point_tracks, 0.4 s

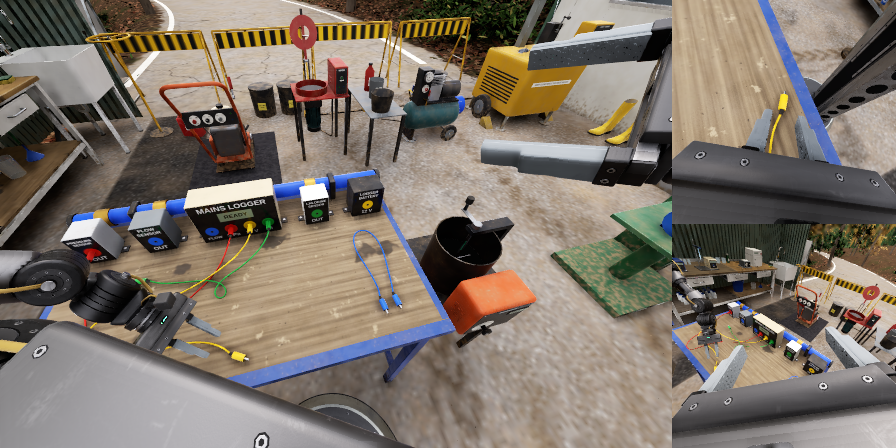R 168 -110 217, -72 -29 63, 52 -82 22, 110. L -279 260 529, 67 61 41, -27 72 -64, 33. Base. Head 16 48. Camera 634, 0 -67 -74
0: (770.9, 94.0, 0.141)
1: (494.6, 156.1, 0.203)
2: (546.1, 51.9, 0.231)
10: (153.7, 316.7, 0.480)
11: (199.9, 354.8, 0.512)
12: (214.7, 329.5, 0.546)
base: (0.000, 0.000, 0.000)
head: (0.280, 0.838)

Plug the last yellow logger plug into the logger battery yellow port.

0: (770.7, 94.0, 0.141)
1: (494.7, 156.1, 0.203)
2: (546.1, 52.0, 0.231)
10: (173.2, 325.7, 0.496)
11: (216.8, 361.8, 0.529)
12: (230.0, 336.9, 0.564)
